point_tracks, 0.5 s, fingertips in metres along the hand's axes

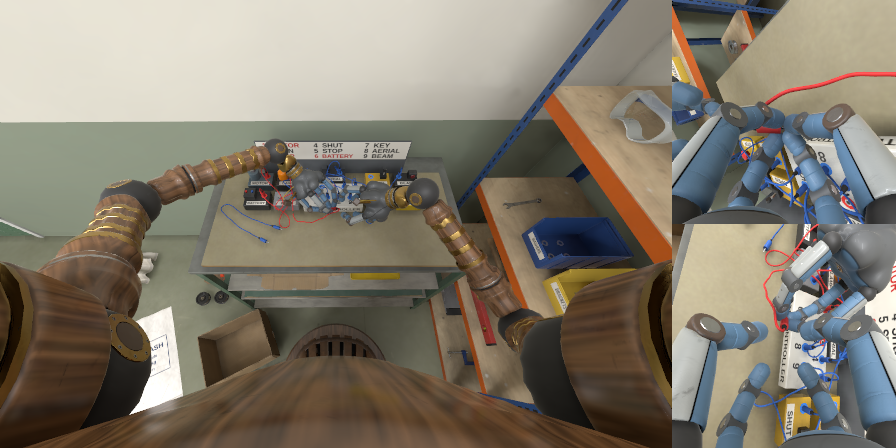R 50 -62 848, -63 6 78, 47 -77 44, 57, tips 0 -39 179, 39 0 179, 0 38 178, -39 0 179. L -24 -62 926, 63 64 45, -77 59 24, 8, tips 0 13 174, 16 4 176, -3 -15 175, -10 0 173. Base. Head 0 60. Camera 920, 0 -50 -87
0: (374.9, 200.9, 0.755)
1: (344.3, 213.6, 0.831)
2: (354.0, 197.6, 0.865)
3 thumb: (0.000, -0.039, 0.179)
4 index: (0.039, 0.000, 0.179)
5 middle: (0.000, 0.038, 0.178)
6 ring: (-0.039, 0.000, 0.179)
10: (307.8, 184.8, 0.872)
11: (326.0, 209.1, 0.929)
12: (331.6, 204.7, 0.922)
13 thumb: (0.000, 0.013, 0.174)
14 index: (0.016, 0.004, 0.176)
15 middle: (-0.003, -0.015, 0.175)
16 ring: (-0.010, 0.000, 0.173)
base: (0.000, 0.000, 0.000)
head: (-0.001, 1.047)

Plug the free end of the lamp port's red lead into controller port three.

0: (357.3, 202.9, 0.802)
1: (331.2, 215.2, 0.883)
2: (341.2, 200.0, 0.916)
3 thumb: (0.000, -0.038, 0.179)
4 index: (0.038, 0.000, 0.179)
6 ring: (-0.040, 0.000, 0.179)
10: (307.5, 184.8, 0.872)
11: (326.5, 208.4, 0.928)
12: (330.5, 205.3, 0.923)
13 thumb: (0.000, 0.011, 0.173)
14 index: (0.007, 0.000, 0.171)
15 middle: (0.000, -0.006, 0.171)
16 ring: (-0.008, 0.000, 0.172)
head: (0.001, 1.048)
